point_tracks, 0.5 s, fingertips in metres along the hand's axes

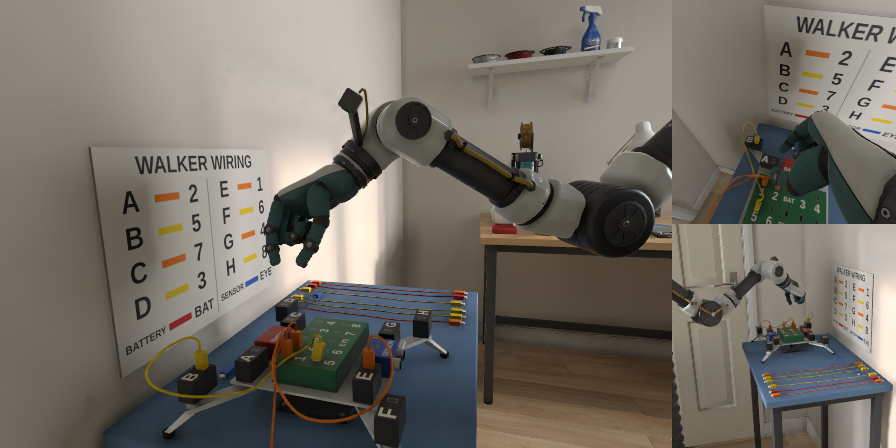R -60 41 514, -17 92 -35, -92 -2 39, 12, tips 15 28 124, 15 67 126, 7 43 74, -10 40 66, -21 39 60. Base. Camera 324, -4 -99 -16
0: (306.9, 173.6, 0.556)
1: (299.4, 255.4, 0.508)
2: (278.2, 254.0, 0.520)
3 thumb: (0.015, 0.028, 0.124)
4 index: (0.015, 0.067, 0.126)
5 middle: (0.007, 0.043, 0.074)
6 ring: (-0.010, 0.040, 0.066)
7 little: (-0.021, 0.039, 0.060)
base: (0.000, 0.000, 0.000)

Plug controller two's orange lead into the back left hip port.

0: (309.5, 214.9, 0.569)
1: (303.9, 297.9, 0.518)
2: (282.4, 295.9, 0.529)
base: (0.000, 0.000, -0.001)
